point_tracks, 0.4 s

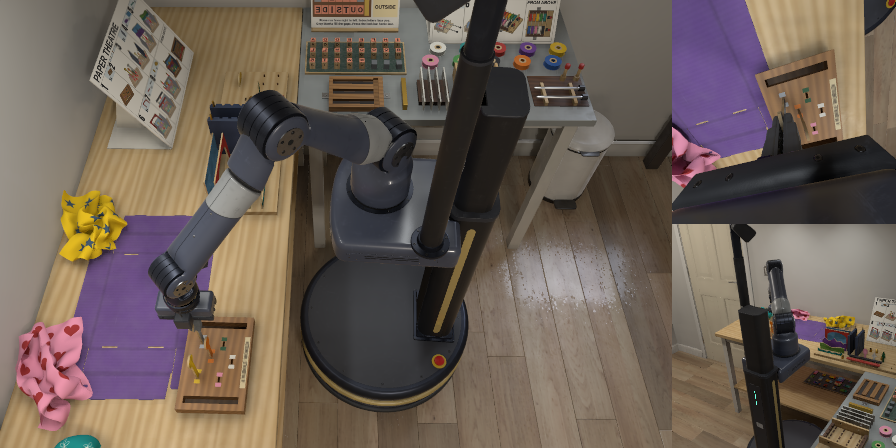R -306 218 1259, -2 56 83, 100 2 0, 3. Base. Camera 1293, 0 -56 -83
0: (183.0, 298.8, 1.160)
1: (188.8, 323.6, 1.259)
2: (199.5, 323.8, 1.259)
base: (0.000, 0.000, 0.000)

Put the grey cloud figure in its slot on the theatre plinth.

0: (183.9, 300.7, 1.167)
1: (190.4, 325.2, 1.267)
2: (199.6, 325.5, 1.267)
